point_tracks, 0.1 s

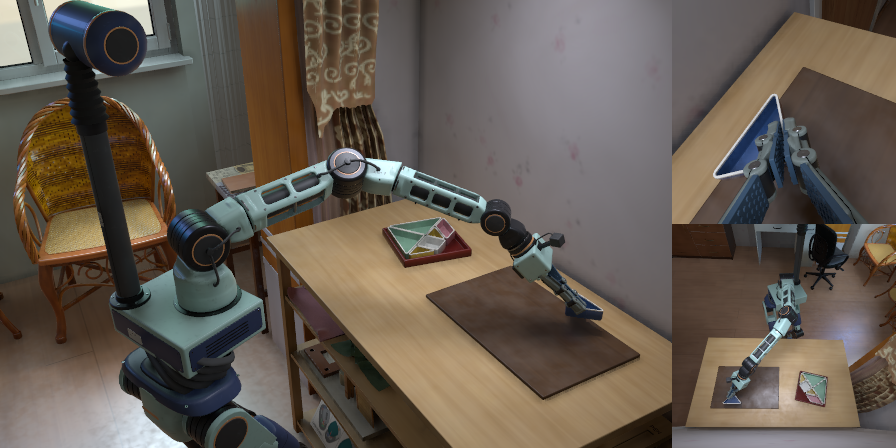R 552 184 1563, 69 71 13, -31 46 -83, 2. Base. Camera 1009, -5 -88 -47
0: (541.6, 266.6, 1.548)
1: (575.8, 300.6, 1.573)
2: (575.7, 306.0, 1.554)
base: (0.000, 0.000, 0.000)

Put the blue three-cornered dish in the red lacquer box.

0: (531.7, 257.8, 1.544)
1: (564.2, 290.4, 1.580)
2: (565.1, 295.2, 1.562)
